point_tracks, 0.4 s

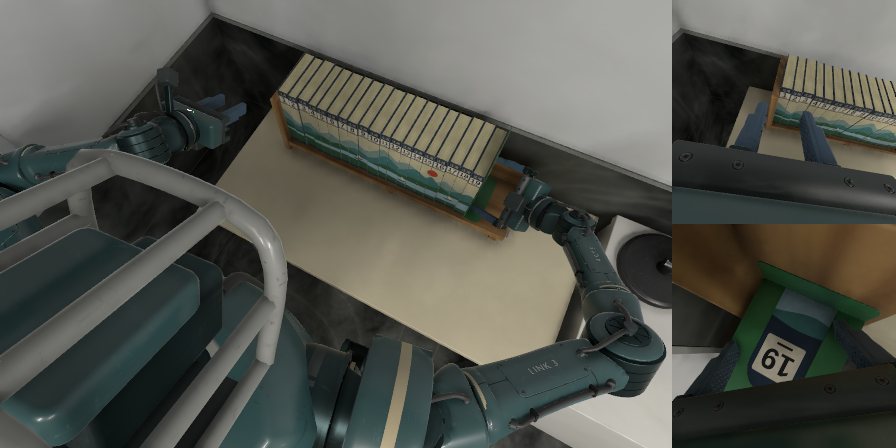R 351 -88 906, -51 -48 72, -35 87 34, 110. L -203 -227 754, 42 -53 74, 89 41 -22, 39. Base. Camera 1695, -7 -38 -92
0: (532.9, 208.2, 0.820)
1: (501.6, 158.3, 0.884)
2: (474.3, 209.6, 0.928)
10: (184.6, 125.8, 0.666)
11: (241.6, 109.5, 0.748)
12: (216.1, 99.1, 0.761)
base: (0.000, 0.000, 0.000)

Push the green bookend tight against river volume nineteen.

0: (544.7, 222.6, 0.790)
1: (511.1, 169.7, 0.853)
2: (482.4, 222.3, 0.897)
10: (184.1, 125.6, 0.666)
11: (241.2, 109.3, 0.748)
12: (215.7, 98.9, 0.761)
base: (0.000, 0.000, 0.001)
